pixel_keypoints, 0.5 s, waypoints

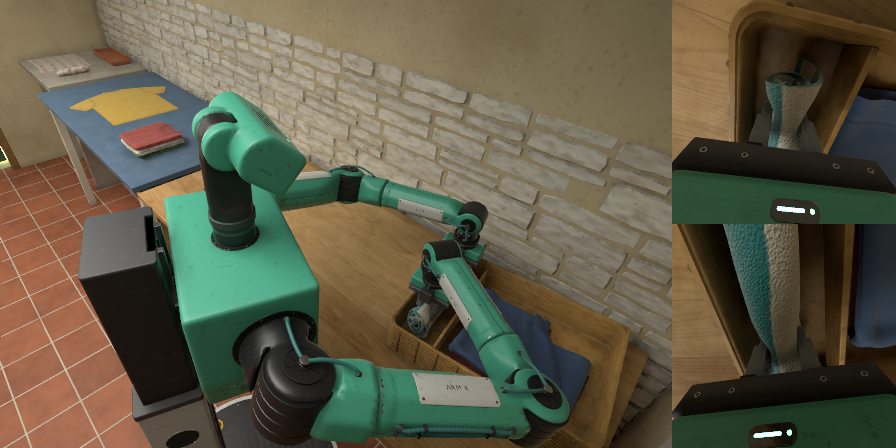R 245 237 1075, -4 78 62, 79 40 -46, 29. L 359 148 1191, -3 79 62, 79 39 -47, 28. Base. Camera 915, 4 -78 -62

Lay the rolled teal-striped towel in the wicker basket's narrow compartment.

R605598499589637497603649501 L634540499630588501618579498 B500500500
